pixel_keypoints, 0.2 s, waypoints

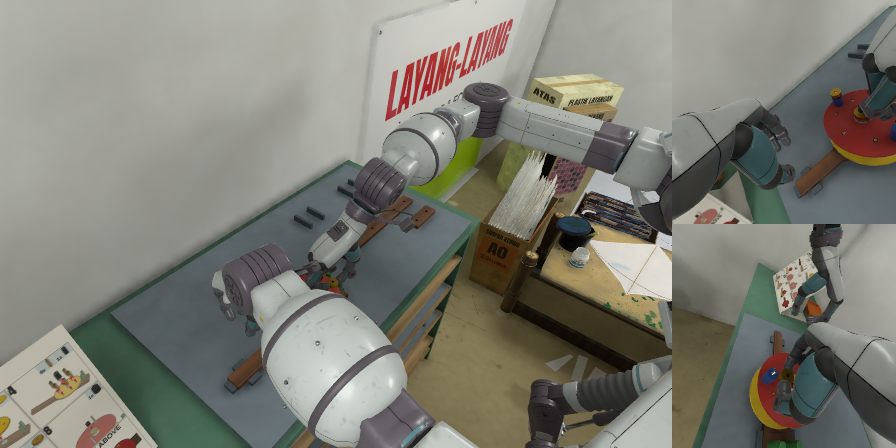R -11 135 939, -7 77 63, -84 30 -45, 8, tips 25 37 133, 27 76 135, 9 55 79. L -181 185 831, -6 78 62, 64 50 -58, 34, tips 21 -31 153, 34 -85 154, 9 -86 154. Base. Camera 1677, 7 -78 -63

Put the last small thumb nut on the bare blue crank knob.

R495544490494600489487605492t500504498i501495498m500500500 L401574500413651502401628498t500500500m500500500 B500500500
